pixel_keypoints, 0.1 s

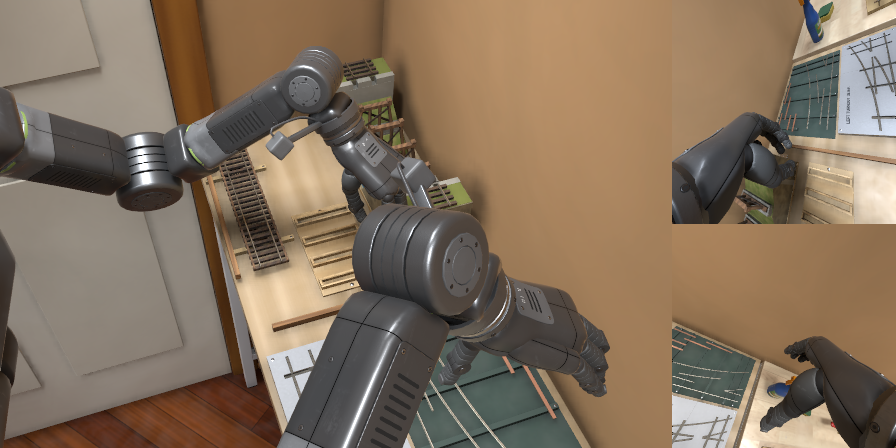R 159 126 686, 1 65 76, 99 -12 10, 96, tips 15 -12 123, 21 106 124, 4 106 125, -13 107 122, -28 104 102. L 50 -5 1086, 1 65 76, -83 -42 36, 16, tips 15 -32 123, 23 -63 125, 6 -63 124, -10 -40 66, -21 -39 59. Base. Camera 964, -1 -65 -76

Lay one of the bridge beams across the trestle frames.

R702590500t500500500 L534427505524507505540524504t500498500i500501500m500502500r500500499l500500499 B500500500
